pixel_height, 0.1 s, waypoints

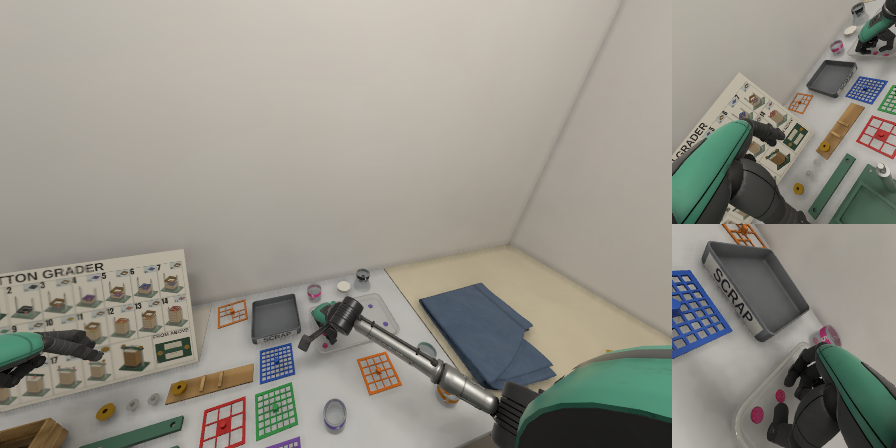R -19 611 427, 11 99 8, -57 0 82, 11, tips 17 28 106, 17 65 108, 6 43 74, -10 40 66, -21 39 59. L -397 366 156, -1 100 1, -11 1 -99, 96, tips 15 12 123, 24 -105 124, 6 -106 125, -10 -40 66, -22 -39 60. Base. Camera 617, 1 48 87, 100 -2 0

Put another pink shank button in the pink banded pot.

R325334000500501500499t500501500i500498500m500500500l499500500 L045394250t500500500i499500500r500500500l501500501 B500500500
